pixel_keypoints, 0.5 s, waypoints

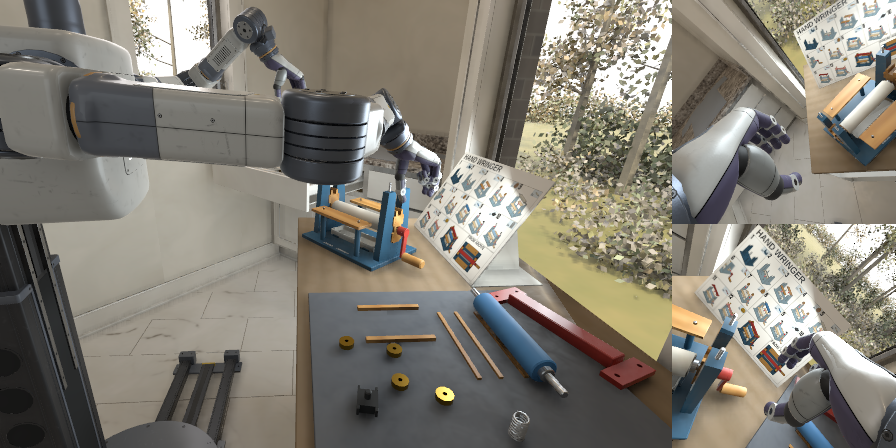R 184 -71 811, 9 90 42, 89 -26 38, 56, tips 15 12 125, 24 82 126, 7 82 125, -10 40 66, -22 39 59. L -132 -343 1015, -5 94 35, -88 13 -46, 42, tips 15 -18 125, 21 -75 125, 4 -76 125, -12 -76 122, -27 -78 109. Base. Camera 1258, 4 -94 -35

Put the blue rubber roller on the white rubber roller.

R641468338618559348655548335t500499500i500500500m500500500r500500500l500500499 L454255500443322498465323502t500501500i500501501r500500500 B500500500
